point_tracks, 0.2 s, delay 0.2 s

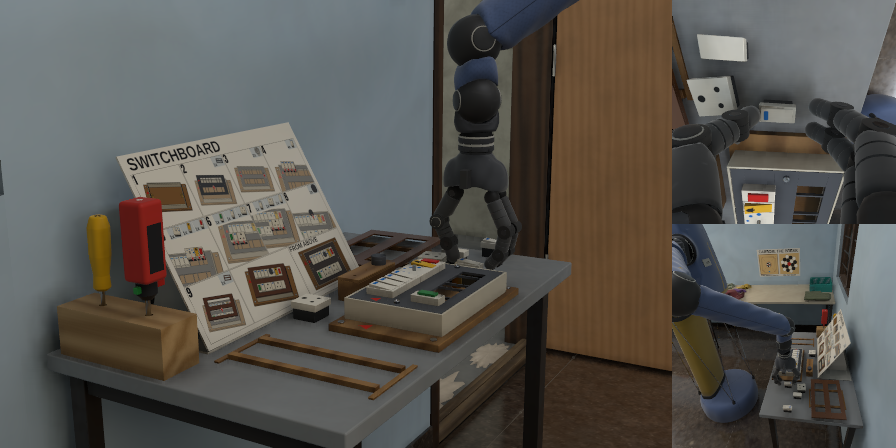R 237 51 1575, 2 97 23, 85 11 -52, 54, tips 0 -39 177, 15 37 179, -15 37 178. Camera 467, -2 -97 -23
0: (474.3, 184.0, 1.547)
1: (453.4, 249.9, 1.594)
2: (493.0, 255.3, 1.556)
3: (0.000, -0.039, 0.177)
4: (0.015, 0.037, 0.179)
5: (-0.015, 0.037, 0.178)

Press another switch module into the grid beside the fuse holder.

0: (470.6, 180.1, 1.548)
1: (449.9, 246.1, 1.595)
2: (489.3, 251.3, 1.557)
4: (0.015, 0.038, 0.178)
